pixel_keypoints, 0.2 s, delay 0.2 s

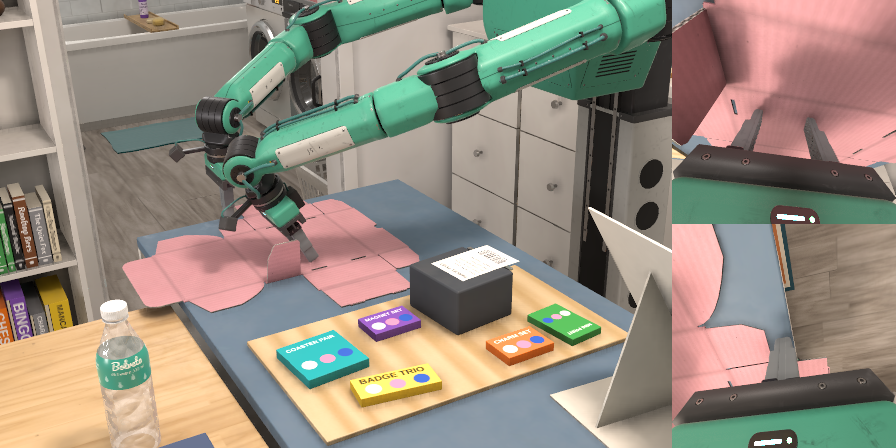R -220 -21 1766, 4 92 40, -43 -34 83, 0. L -60 43 1581, 45 72 53, -44 -33 84, 56. Base. Camera 676, -5 -92 -39

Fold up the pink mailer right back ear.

R388402492395487491392483491 L436473504459533504476555504 B500500500
